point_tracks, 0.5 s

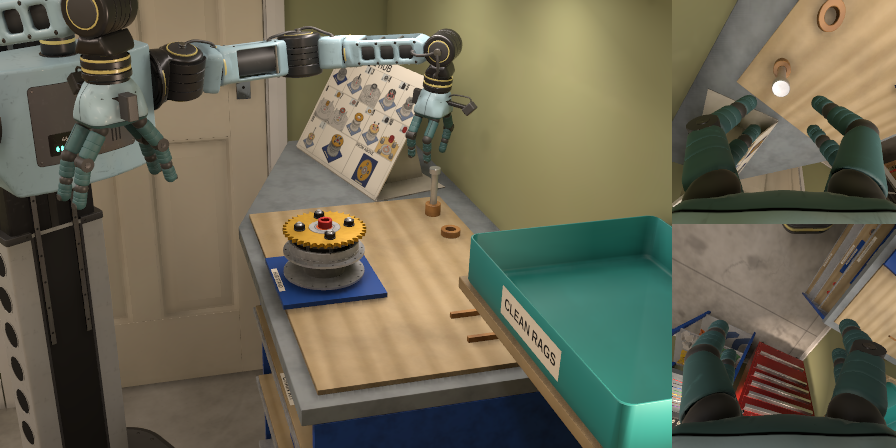R -277 -55 1124, 0 91 41, 72 -28 63, 112, tips 19 -66 131, 19 66 131, -19 66 131, -19 -66 131. L 194 -159 1875, -9 88 46, -53 35 -77, 56, tips 19 36 131, 19 -36 132, -19 -36 131, -19 36 131. Base. Camera 785, 0 -91 -41
0: (107.8, 88.2, 1.074)
1: (70.4, 193.6, 1.082)
2: (161.2, 167.5, 1.165)
3: (0.019, -0.066, 0.131)
4: (0.019, 0.066, 0.131)
5: (-0.019, 0.066, 0.131)
6: (-0.019, -0.066, 0.131)
10: (434.8, 94.3, 1.820)
11: (418.4, 153.1, 1.846)
12: (434.5, 143.0, 1.905)
13: (0.019, 0.036, 0.131)
14: (0.019, -0.036, 0.132)
15: (-0.019, -0.036, 0.131)
16: (-0.019, 0.036, 0.131)
base: (0.000, 0.000, 0.000)

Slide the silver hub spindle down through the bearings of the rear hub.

0: (107.4, 88.1, 1.074)
1: (70.1, 193.6, 1.082)
2: (160.9, 167.3, 1.165)
10: (434.9, 99.5, 1.825)
11: (418.8, 158.1, 1.851)
12: (434.9, 147.7, 1.910)
15: (-0.019, -0.035, 0.131)
16: (-0.019, 0.035, 0.131)
